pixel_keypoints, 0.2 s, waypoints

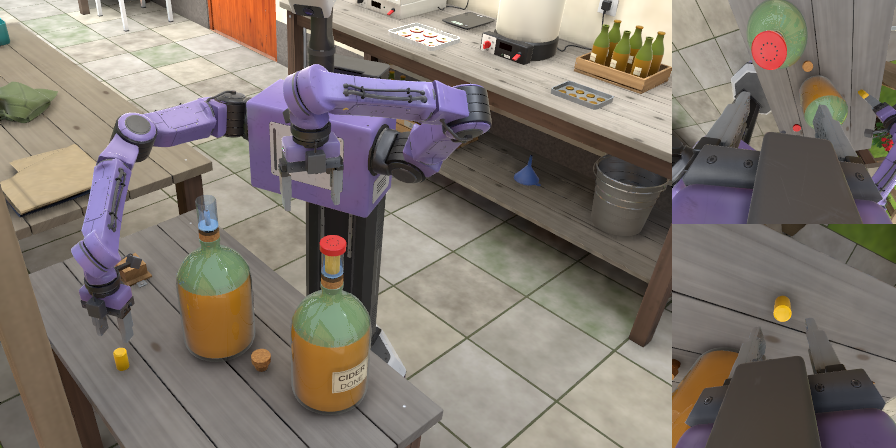R -475 230 1417, -2 82 57, -95 -20 25, 52. L -46 -46 1211, -2 83 56, -97 13 -22, 81. Base. Camera 1808, 2 -82 -57

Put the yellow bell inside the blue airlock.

R271608509295676508266664508 L474374500 B500500500
